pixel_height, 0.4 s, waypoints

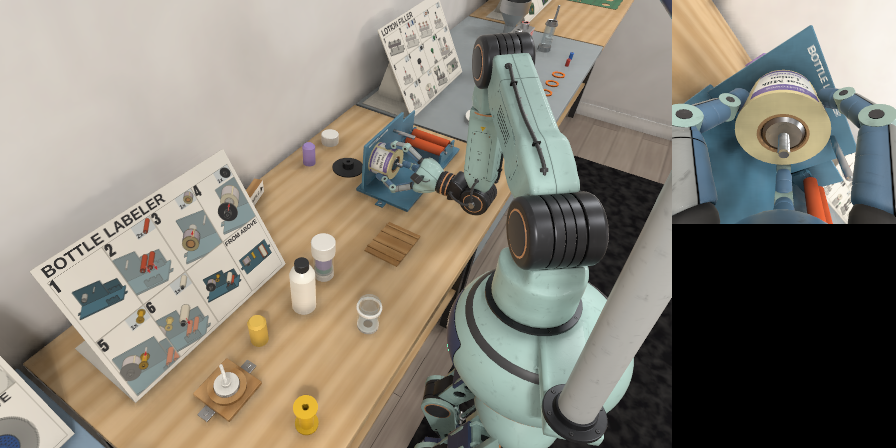R 147 757 1043, -83 0 56, 48 -51 71, 77, tips 0 -46 146, 39 22 146, -42 23 146. Base. Camera 844, 1 69 73, 100 -1 0

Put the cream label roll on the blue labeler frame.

R387160086500500500506t500496500i503502500m496502500 B500500500
